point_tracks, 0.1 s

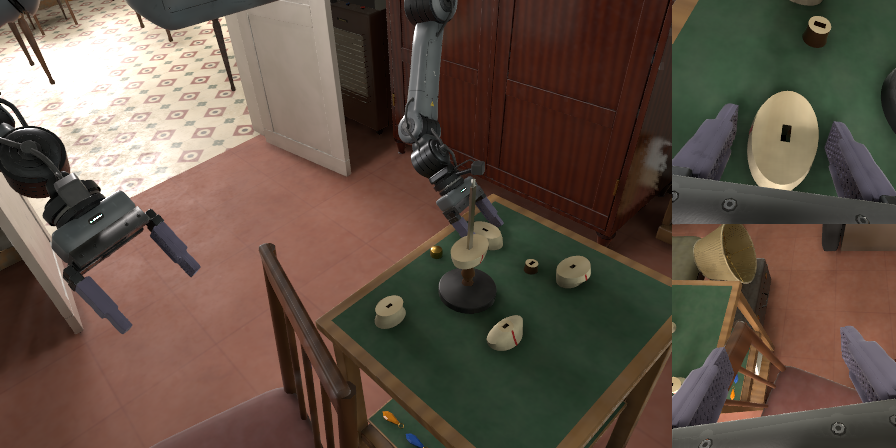R -215 82 619, 67 74 5, -58 57 -58, 94. L 338 18 1170, 60 80 -1, -70 52 -49, 77. Base. Camera 820, -12 -76 -63
0: (86.1, 217.5, 0.613)
1: (191.2, 262.4, 0.652)
2: (116.4, 324.2, 0.586)
10: (452.6, 188.6, 1.171)
11: (471.9, 242.6, 1.146)
12: (496.2, 220.0, 1.193)
base: (0.000, 0.000, 0.000)

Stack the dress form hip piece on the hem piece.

0: (86.2, 217.6, 0.613)
1: (191.3, 262.5, 0.652)
2: (116.5, 324.3, 0.587)
10: (452.6, 188.5, 1.171)
11: (475.9, 238.8, 1.154)
12: (492.4, 223.5, 1.186)
